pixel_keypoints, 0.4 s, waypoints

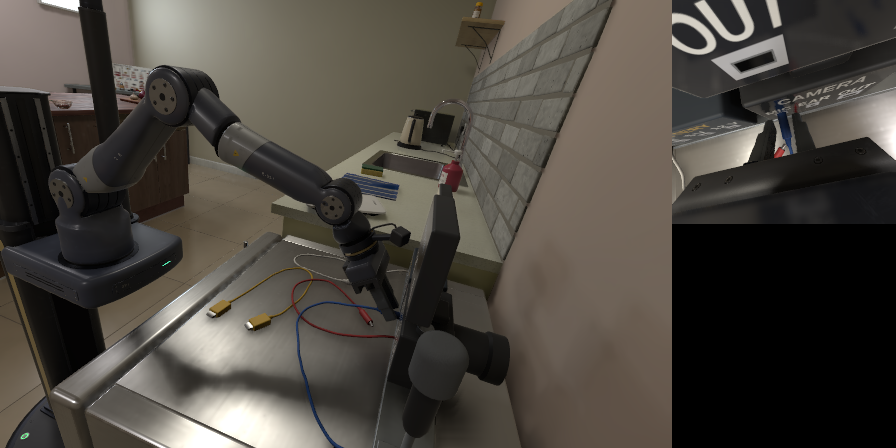R 102 157 575, 43 88 20, -30 35 -89, 26. Base. Camera 1386, 15 -91 -40

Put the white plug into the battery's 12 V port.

R516513504 B500500500
